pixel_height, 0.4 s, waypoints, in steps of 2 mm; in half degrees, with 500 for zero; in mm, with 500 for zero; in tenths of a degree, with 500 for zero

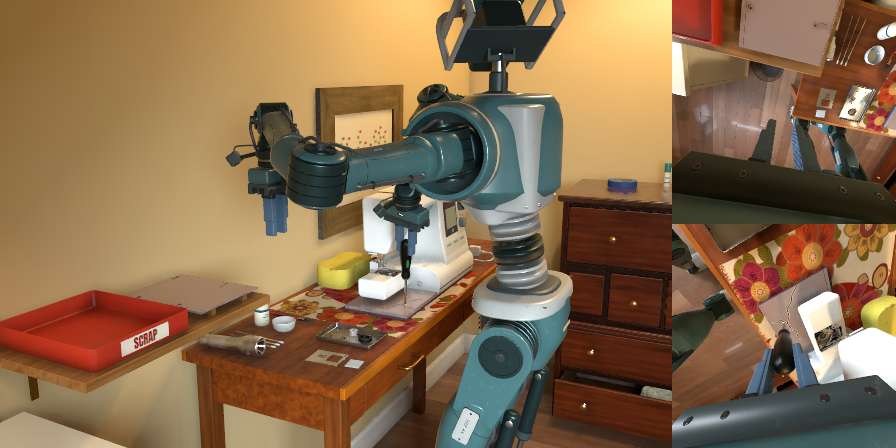R 173 433 1704, 2 96 27, -73 -17 67, 25. L -119 284 1293, 0 100 0, 51 0 86, 23. Base. Camera 1382, 0 21 98, 100 2 0

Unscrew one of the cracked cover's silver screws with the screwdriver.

R405246476500511503475 L276227549
